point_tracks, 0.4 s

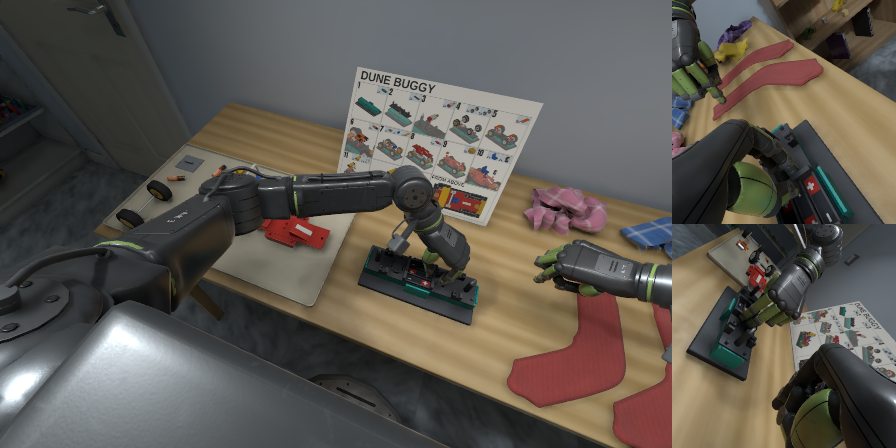R 396 106 561, -12 31 94, -80 -59 9, 0, tips 21 45 80, 17 48 125, 6 43 75, -10 40 66, -22 39 60. L 210 107 614, -1 62 79, -90 -35 27, 0, tips 16 -39 124, 24 -54 125, 7 -53 125, -10 -43 56, -22 -42 51. Base. Head 22 55. Camera 624, 0 -58 -82
0: (601.9, 267.5, 0.448)
1: (545.0, 281.1, 0.560)
2: (536.0, 274.8, 0.562)
3: (0.021, 0.045, 0.080)
4: (0.017, 0.048, 0.125)
5: (0.006, 0.043, 0.075)
6: (-0.010, 0.040, 0.066)
7: (-0.022, 0.039, 0.060)
10: (453.4, 241.6, 0.520)
11: (429.9, 272.0, 0.617)
12: (439.2, 275.8, 0.611)
13: (0.016, -0.039, 0.124)
14: (0.024, -0.054, 0.125)
15: (0.007, -0.053, 0.125)
16: (-0.010, -0.043, 0.056)
17: (-0.022, -0.042, 0.051)
base: (0.000, 0.000, 0.000)
head: (0.388, 0.955)

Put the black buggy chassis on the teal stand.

0: (601.7, 267.3, 0.448)
1: (545.0, 281.0, 0.560)
2: (536.0, 274.7, 0.562)
4: (0.017, 0.049, 0.125)
5: (0.006, 0.044, 0.075)
10: (453.6, 241.2, 0.519)
11: (426.2, 270.2, 0.618)
12: (443.3, 277.2, 0.608)
13: (0.016, -0.030, 0.124)
14: (0.023, -0.064, 0.125)
15: (0.006, -0.061, 0.125)
16: (-0.010, -0.041, 0.059)
17: (-0.021, -0.040, 0.053)
